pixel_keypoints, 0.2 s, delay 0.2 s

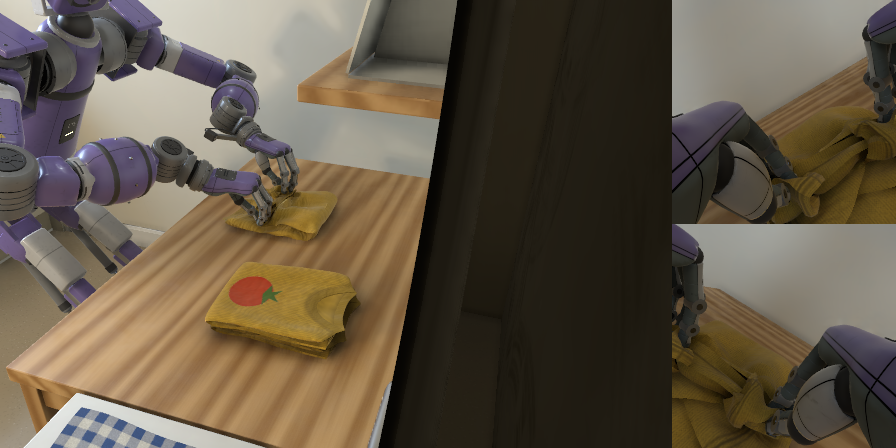R -158 -21 1163, 38 74 55, 92 -30 -24, 0, tips 16 38 125, 21 53 126, 7 51 126, -12 47 121. L -125 -83 1275, 27 95 17, -83 14 54, 0, tips 10 -47 121, 21 -56 125, 3 -60 127, -13 -50 122. Base. Camera 592, 3 -87 -49

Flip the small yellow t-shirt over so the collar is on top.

R396415500419485500428480500t499496499i499507499m497512500r500513500 L430370500440446502450444499t505514503i500493500m501497498r500490500
